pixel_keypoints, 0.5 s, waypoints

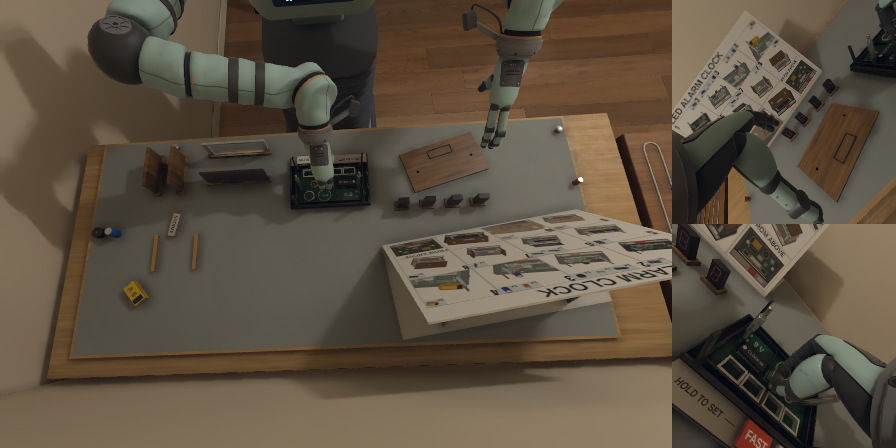R -19 -92 697, 5 27 96, 4 96 -27, 1, tips 13 30 105, 13 49 105, 6 38 53. L 283 -205 608, 5 26 96, 4 -96 26, 81, tips 13 22 97, 18 -100 98, 4 -101 99. Base. Camera 682, -5 -26 -96

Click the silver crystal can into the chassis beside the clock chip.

R486399504490429505491446502t500499500i500502500m500500500 L676271500643308499648372501t500500500i500499500m500499500 B500500500
